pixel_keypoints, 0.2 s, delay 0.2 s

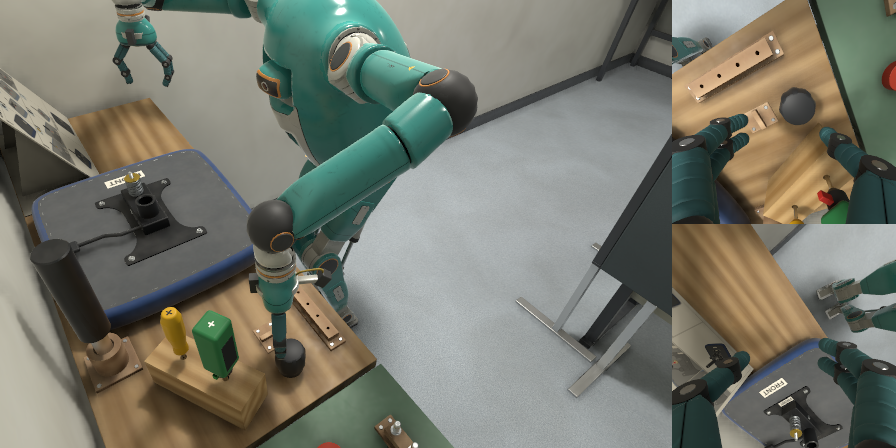R -474 -367 1151, -4 73 68, 100 0 5, 75, tips 0 -47 145, 12 46 147, -12 46 146. L -95 174 780, -4 73 68, 10 68 -72, 78, tips 0 49 146, 12 -47 147, -12 -47 147. Base. Camera 1523, 4 -73 -68

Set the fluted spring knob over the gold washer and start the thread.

R300209500291281500332282500t500499500i500500500m500501500 L452602490455710488453631493t500500500i500500500m500500500 B500500500
